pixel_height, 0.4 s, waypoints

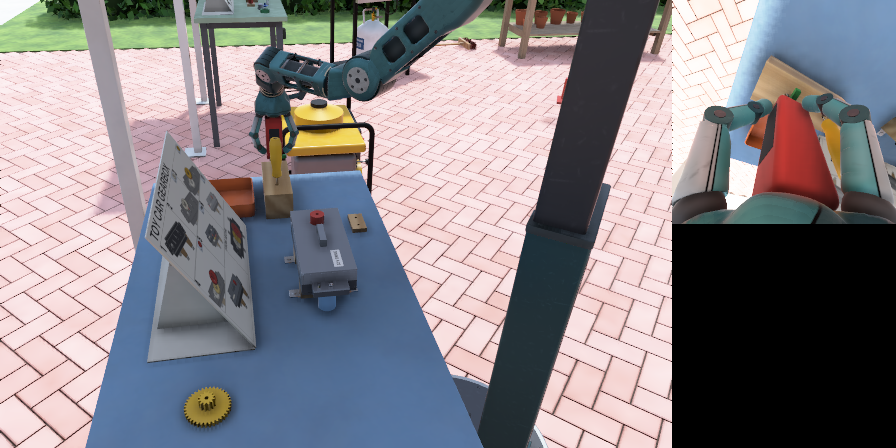R -154 587 1309, 0 100 0, 15 0 -99, 44, tips 0 -25 152, 29 17 153, -29 17 153. Base. Camera 727, 1 54 84, 100 -1 0

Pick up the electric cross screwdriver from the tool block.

R274144139500500500480t500513495i485491494m516491494 B500500500
